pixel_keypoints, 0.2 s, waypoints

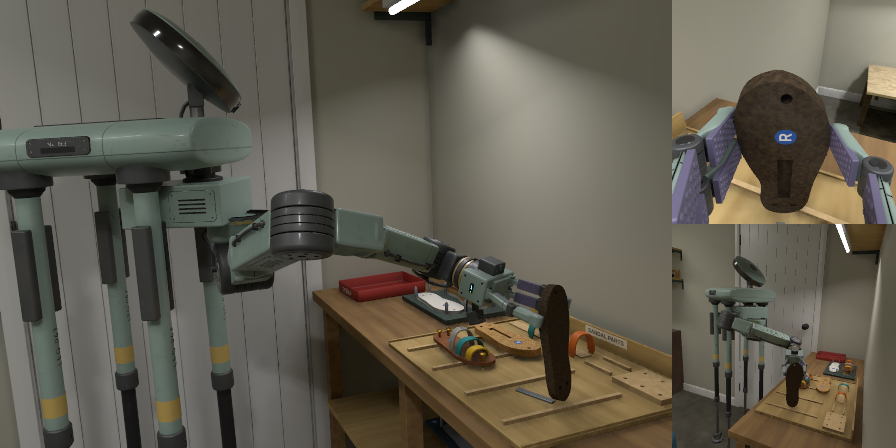R 344 146 924, 63 32 -71, -77 12 -63, 69. Base. Camera 1259, -6 -99 -15

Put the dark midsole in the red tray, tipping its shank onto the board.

R658559479727609480705623492 B500500500
